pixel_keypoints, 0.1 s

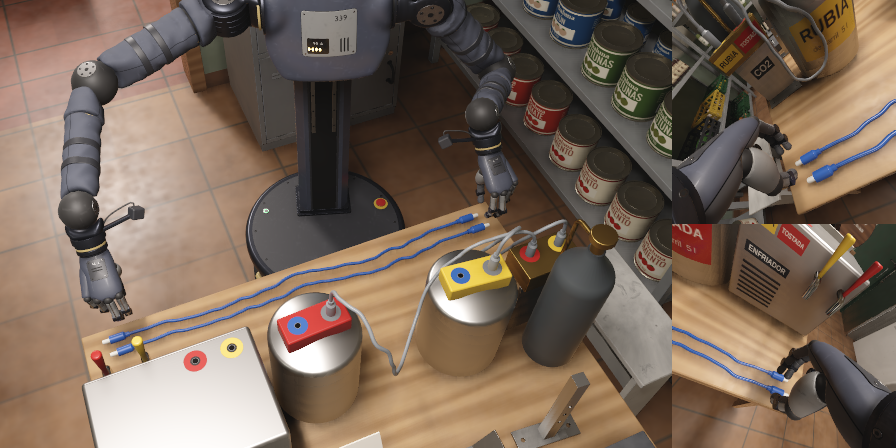R -437 159 1470, 4 54 84, 28 80 -53, 29, tips 15 25 124, 23 69 125, 6 68 125, -10 40 66, -21 39 60. L 351 -44 1677, -1 61 79, -41 -72 55, 28, tips 15 -25 124, 24 -69 125, 7 -69 125, -10 -40 66, -21 -39 60. Base. Camera 2165, 1 -60 -80

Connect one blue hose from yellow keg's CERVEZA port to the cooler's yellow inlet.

R264598507276627505280660502t500500500m501501500r500500500l500500500 L655423504643463503651482505t500501500i499499501m500500500r500500500l500500500 B500500500
